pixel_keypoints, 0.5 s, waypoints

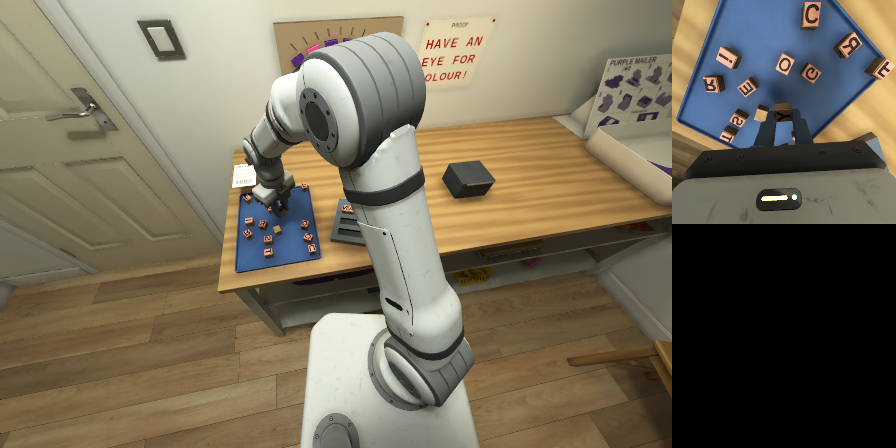R -169 -43 717, 0 59 81, 60 -64 47, 23. Camera 620, 0 -59 -80

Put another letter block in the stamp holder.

R460429470462475486469472462
